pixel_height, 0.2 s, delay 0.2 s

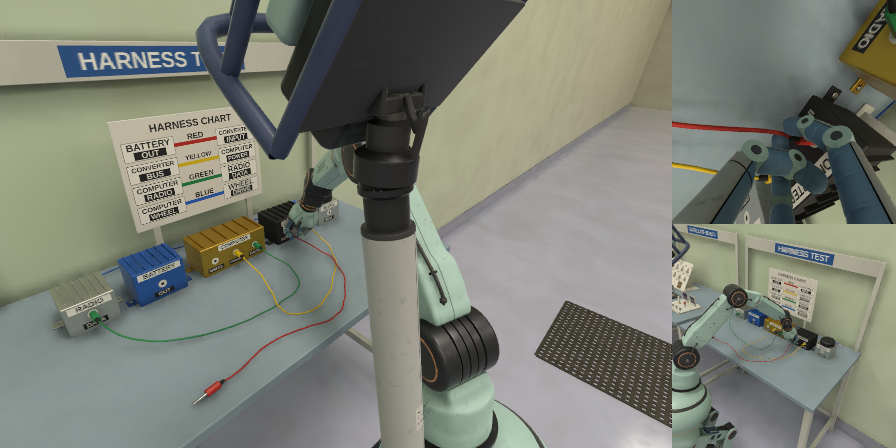R -126 592 1037, -33 89 32, -64 -46 62, 15, tips 0 28 102, 10 2 146, -9 0 145. Base. Camera 638, 1 46 89, 100 -2 0

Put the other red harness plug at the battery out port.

R294234047500500500524t500500499i514511501m484513501 B500500500
